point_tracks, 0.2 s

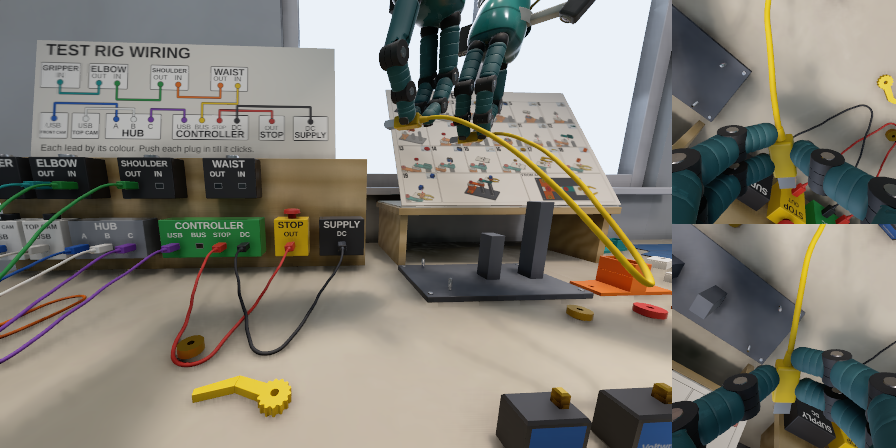R 194 -130 307, -9 97 22, -72 8 -69, 8, tips 0 -12 143, 12 13 145, -12 14 146. L 86 -125 247, -4 96 27, -76 15 -64, 8, tips 0 12 144, 12 -12 146, -12 -13 147. Base. Head 0 9. Camera 172, 0 -99 -16
0: (498.4, 26.6, 0.281)
1: (479.3, 130.3, 0.317)
2: (473.4, 126.1, 0.297)
3: (0.000, -0.012, 0.143)
4: (0.012, 0.013, 0.145)
5: (-0.012, 0.014, 0.146)
10: (429.8, -28.6, 0.214)
11: (405.8, 107.4, 0.238)
12: (419.4, 111.7, 0.256)
13: (0.000, 0.012, 0.144)
14: (0.012, -0.012, 0.146)
15: (-0.012, -0.013, 0.147)
base: (0.000, 0.000, 0.000)
head: (0.001, 0.161)

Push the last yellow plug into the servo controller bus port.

0: (493.1, 24.9, 0.278)
1: (473.8, 129.3, 0.311)
2: (467.4, 126.4, 0.299)
3: (0.000, 0.003, 0.136)
4: (0.012, 0.000, 0.140)
5: (-0.012, 0.000, 0.140)
10: (412.4, -18.7, 0.224)
11: (393.9, 111.8, 0.252)
12: (406.1, 113.9, 0.263)
13: (0.000, -0.006, 0.135)
14: (0.012, 0.002, 0.140)
15: (-0.012, 0.004, 0.140)
